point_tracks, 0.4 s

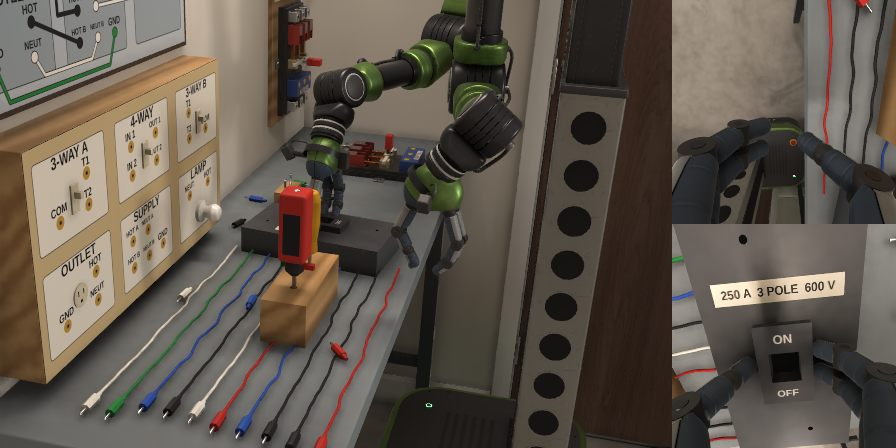R -25 -12 1555, -3 92 39, 36 -35 87, 50, tips 0 -34 146, 12 33 147, -12 33 147. L 141 57 1308, -5 94 33, -92 -17 34, 25, tips 0 21 146, 12 -20 147, -12 -21 147. Base. Camera 1492, 4 -93 -38
0: (323.3, 154.1, 1.509)
1: (314.5, 223.0, 1.525)
2: (328.6, 209.8, 1.585)
3: (0.000, -0.034, 0.146)
4: (0.012, 0.033, 0.147)
5: (-0.012, 0.033, 0.147)
10: (433.0, 185.3, 1.268)
11: (412.4, 257.1, 1.315)
12: (440.3, 262.3, 1.300)
13: (0.000, 0.021, 0.146)
14: (0.012, -0.020, 0.147)
15: (-0.012, -0.021, 0.147)
base: (0.000, 0.000, 0.000)

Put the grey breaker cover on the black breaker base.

0: (323.2, 154.2, 1.509)
1: (316.7, 221.0, 1.535)
2: (326.6, 211.6, 1.577)
3: (0.000, -0.010, 0.139)
4: (0.012, 0.013, 0.142)
5: (-0.012, 0.014, 0.142)
10: (432.7, 185.4, 1.268)
11: (412.1, 257.2, 1.315)
12: (440.2, 262.5, 1.300)
13: (0.000, 0.022, 0.146)
